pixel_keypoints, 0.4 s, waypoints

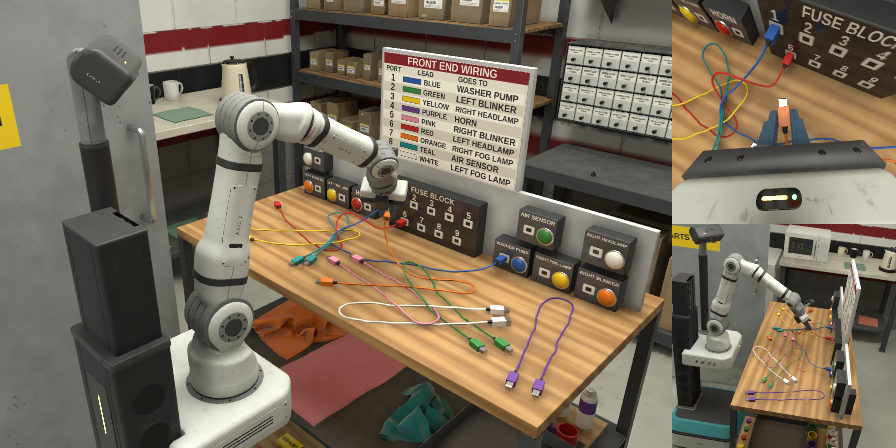R 133 -30 1587, 14 53 84, 96 12 -24, 17. Base. Camera 748, 0 -91 -41

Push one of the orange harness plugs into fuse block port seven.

R548436522556476516563479516 B500500500
